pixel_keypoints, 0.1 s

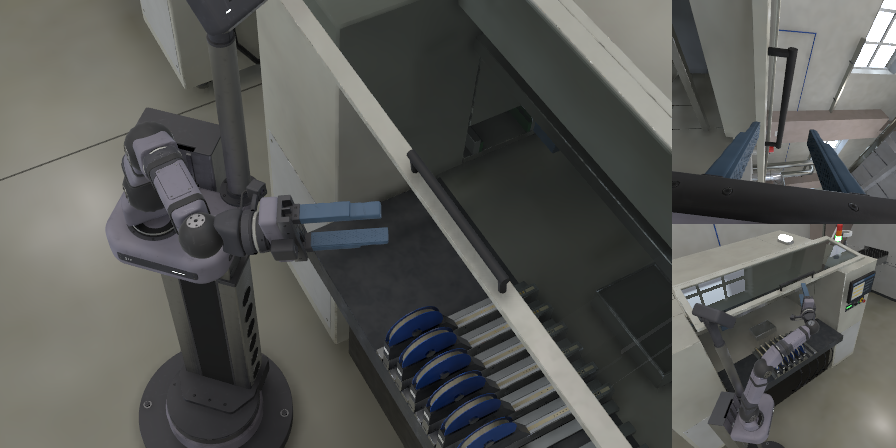R 61 -1 1454, 98 -7 -17, -18 -48 -86, 70. Camera 2848, 0 -58 -81

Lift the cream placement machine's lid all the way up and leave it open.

R458508499540519498531480501
